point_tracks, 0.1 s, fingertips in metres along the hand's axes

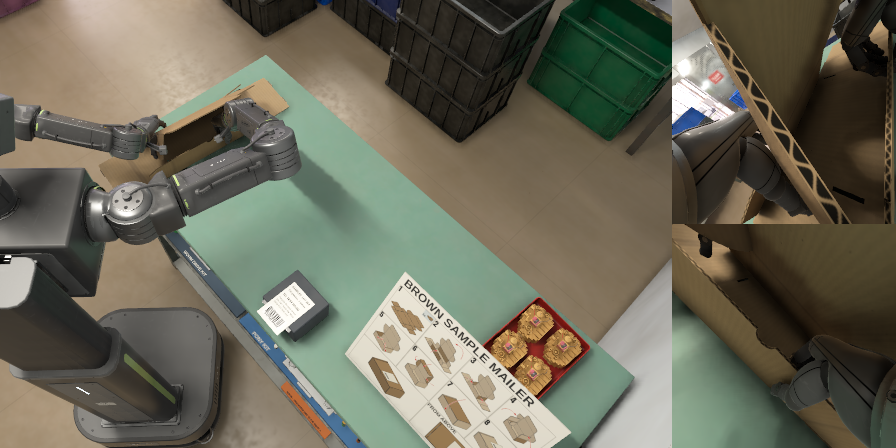R -318 -245 1556, 0 52 86, -69 -62 37, 0, tips 13 32 103, 17 41 102, 5 41 103, -10 40 99, -23 43 92. L -497 -235 1511, -2 31 95, -5 95 -31, 81, tips 13 9 103, 21 -86 105, 3 -90 105, -11 -90 102, -23 -88 85. Base. Camera 2084, 4 -48 -88
0: (216.8, 109.1, 1.453)
1: (226.9, 140.0, 1.552)
2: (222.6, 136.2, 1.559)
3 thumb: (0.013, 0.032, 0.103)
4 index: (0.017, 0.041, 0.102)
5 middle: (0.005, 0.041, 0.103)
6 ring: (-0.010, 0.040, 0.099)
7 little: (-0.023, 0.043, 0.092)
10: (143.9, 118.1, 1.397)
11: (154.7, 155.5, 1.495)
12: (160.2, 123.1, 1.526)
13 thumb: (0.013, 0.009, 0.103)
14 index: (0.021, -0.086, 0.105)
15 middle: (0.003, -0.090, 0.105)
16 ring: (-0.011, -0.090, 0.102)
17 little: (-0.023, -0.088, 0.085)
base: (0.000, 0.000, 0.000)

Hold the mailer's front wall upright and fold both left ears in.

0: (217.7, 112.7, 1.464)
1: (227.9, 143.5, 1.562)
2: (223.6, 139.7, 1.570)
3 thumb: (0.019, 0.069, 0.077)
4 index: (0.017, 0.025, 0.094)
5 middle: (0.004, 0.034, 0.099)
6 ring: (-0.010, 0.039, 0.099)
10: (134.5, 116.5, 1.362)
11: (144.4, 154.9, 1.460)
12: (153.7, 123.1, 1.491)
13 thumb: (0.015, 0.006, 0.104)
14 index: (0.020, -0.077, 0.107)
15 middle: (0.003, -0.090, 0.106)
16 ring: (-0.010, -0.091, 0.103)
